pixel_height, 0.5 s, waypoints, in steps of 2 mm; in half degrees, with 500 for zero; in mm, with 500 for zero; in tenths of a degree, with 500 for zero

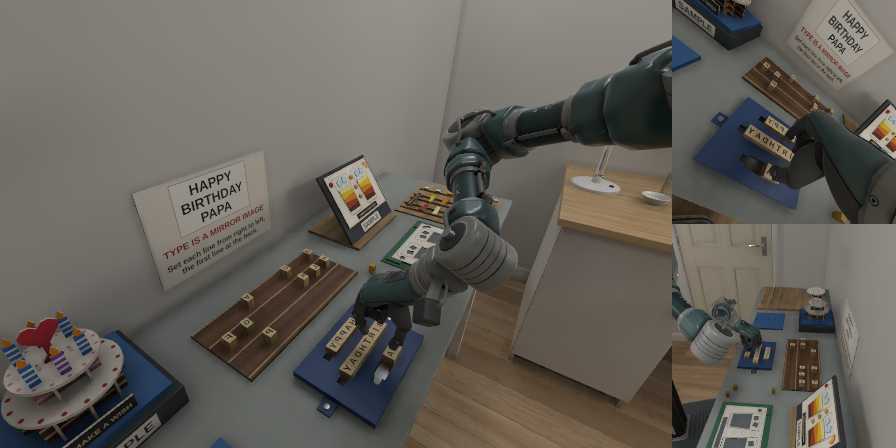R 74 419 371, -1 100 0, -83 0 56, 22, tips 15 21 125, 15 73 125, 6 43 73, -10 41 64, -22 40 58. Base. Camera 1284, 0 49 87, 100 -1 0

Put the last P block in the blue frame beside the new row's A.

R271318430500499499499t500500500i499500500m500500501r500499502l501499502 B500500500
